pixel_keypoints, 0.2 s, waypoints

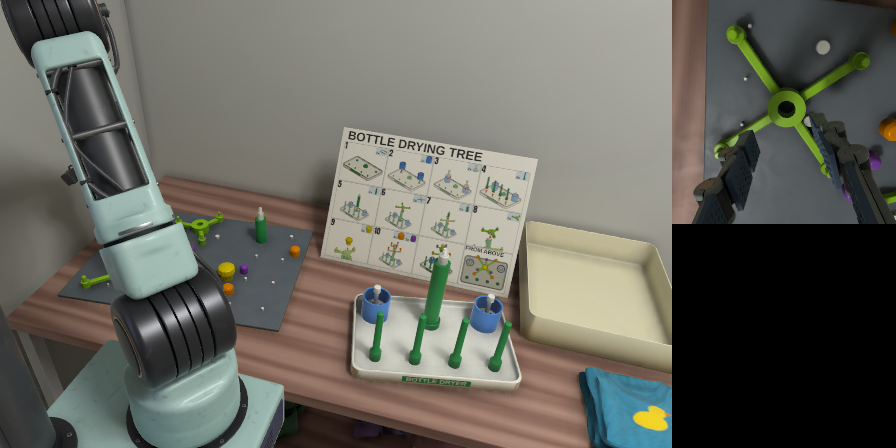R -421 50 1065, -4 82 57, -23 -56 79, 52. Base. Camera 747, 5 -82 -57

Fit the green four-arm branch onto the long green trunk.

R280464505291553505293522504 B500500500
